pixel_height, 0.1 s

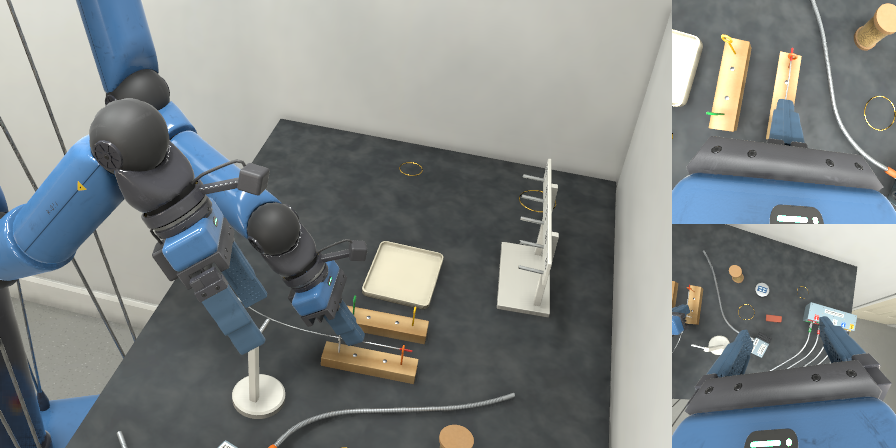R -62 632 650, 53 82 -22, 4 -29 -96, 94. L 71 944 932, 56 82 -13, -21 0 -98, 0. Base. Camera 1006, 3 61 79, 100 -5 0

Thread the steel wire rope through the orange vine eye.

R248313374 L352334062 B500500500
